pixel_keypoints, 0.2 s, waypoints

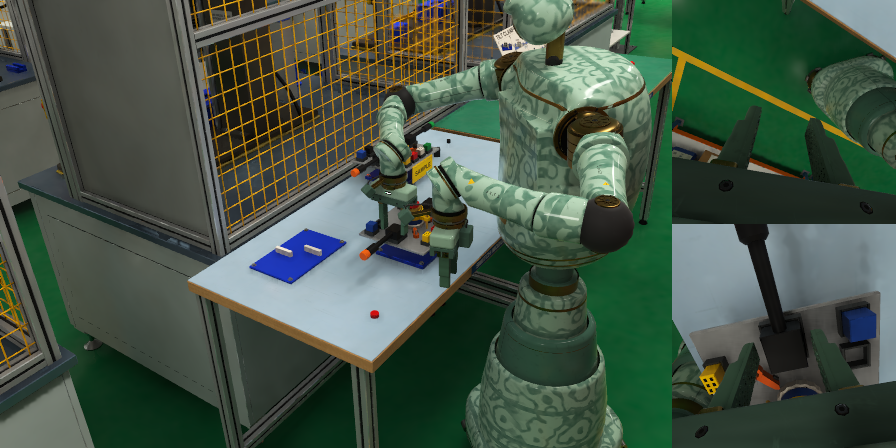R 149 7 1770, 6 88 48, -79 -25 56, 50. L 226 101 1393, 7 87 49, 38 -47 79, 43. Base. Camera 990, -7 -87 -49

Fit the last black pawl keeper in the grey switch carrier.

R554418500565487500544476501 L611496500 B500500500
